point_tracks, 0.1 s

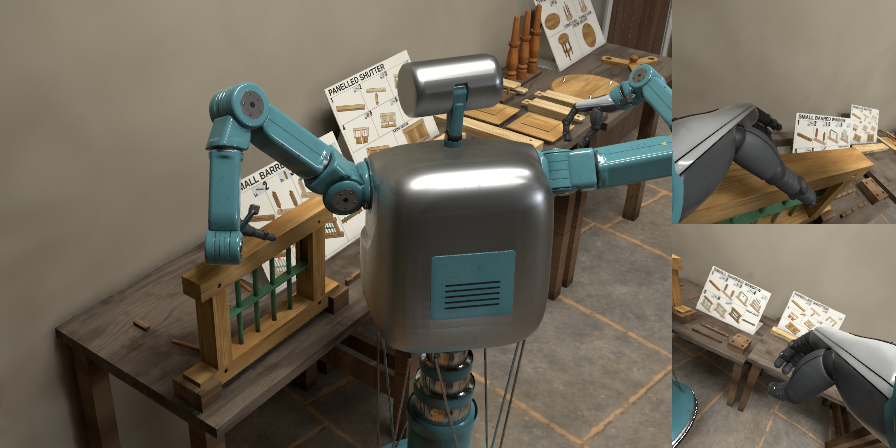R 610 -215 2338, -31 89 33, -73 -44 52, 23, tips 15 28 125, 24 66 125, 6 66 125. L -184 8 1981, 55 7 83, 77 36 -53, 71, tips 15 11 123, 16 -105 124, 6 -44 75. Base. Camera 1387, 0 -85 -52
0: (593.7, 94.1, 2.298)
1: (582.3, 141.9, 2.327)
2: (567.5, 135.1, 2.349)
3: (0.015, 0.028, 0.125)
4: (0.024, 0.066, 0.125)
5: (0.006, 0.066, 0.125)
10: (212.9, 222.8, 1.881)
11: (264.9, 234.2, 1.956)
12: (234.7, 219.1, 2.005)
13: (0.015, 0.011, 0.123)
14: (0.016, -0.105, 0.124)
15: (0.006, -0.044, 0.075)
base: (0.000, 0.000, 0.000)

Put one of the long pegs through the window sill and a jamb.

0: (593.6, 94.1, 2.299)
1: (582.2, 141.8, 2.327)
2: (567.4, 135.1, 2.349)
3: (0.015, 0.027, 0.125)
10: (208.4, 215.8, 1.902)
11: (261.5, 229.7, 1.970)
12: (235.3, 212.0, 2.023)
13: (0.015, 0.012, 0.123)
14: (0.016, -0.104, 0.125)
